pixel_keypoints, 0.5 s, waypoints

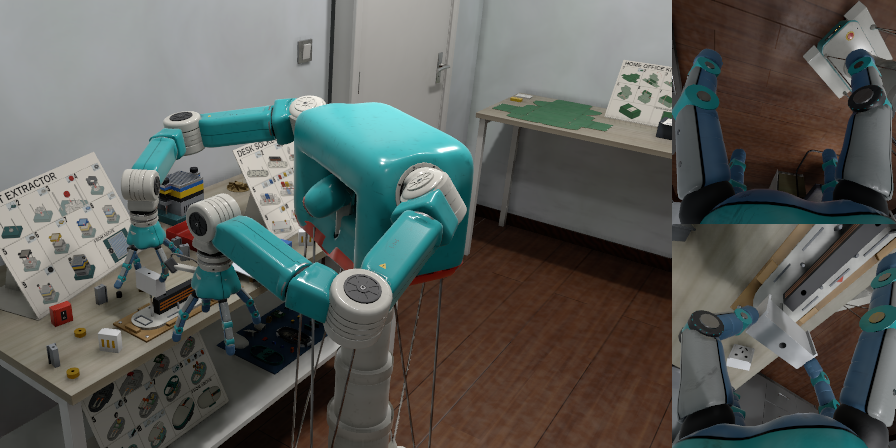R -425 108 1603, -2 90 44, 82 27 -51, 65, tips 0 -39 123, 91 0 113, 0 40 123, -90 0 114. L -211 183 1252, -4 91 41, -44 -39 81, 126, tips 0 73 123, 73 0 123, 0 -73 123, -73 0 123. Base. Camera 912, 4 -91 -41

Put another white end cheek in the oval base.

R310528512306589510326604515t500504499i500500500m500495499r499500499 L380562500
